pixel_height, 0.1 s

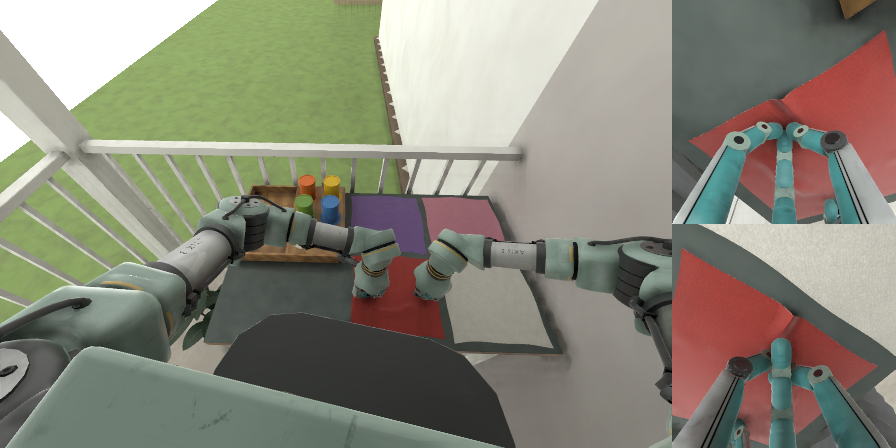R 243 691 288, 0 100 0, -4 0 -100, 14, tips 0 -1 139, -15 -1 131, 23 -16 125. L 90 690 296, 0 100 0, 5 0 100, 1, tips 0 12 148, 9 -5 148, -3 -1 147. Base. Head 12 52. Camera 706, 0 79 62, 100 0 0

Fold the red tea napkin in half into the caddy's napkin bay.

R421294015500500500486t500492508i519503516m473518521 L366292013500500500499t500493499i494503499m502501499 B500500500 E501500
